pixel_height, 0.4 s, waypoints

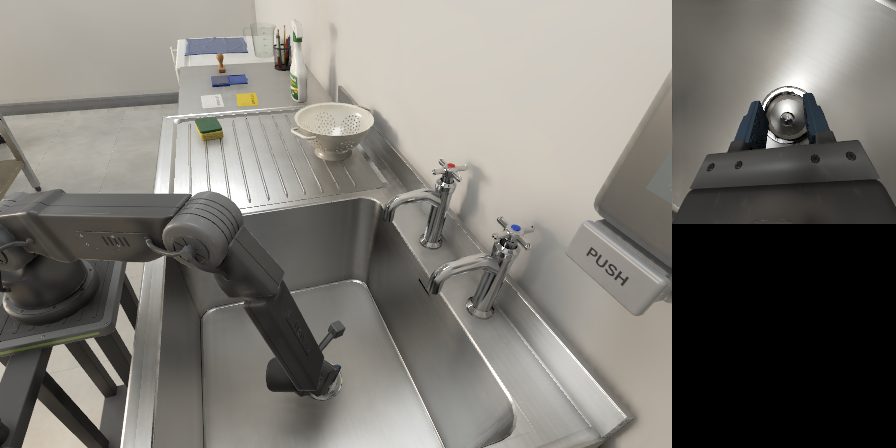R 0 753 423, 36 78 52, 82 -1 -57, 45. Camera 803, 2 64 77, 100 -4 0

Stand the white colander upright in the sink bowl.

R324312142493448487500
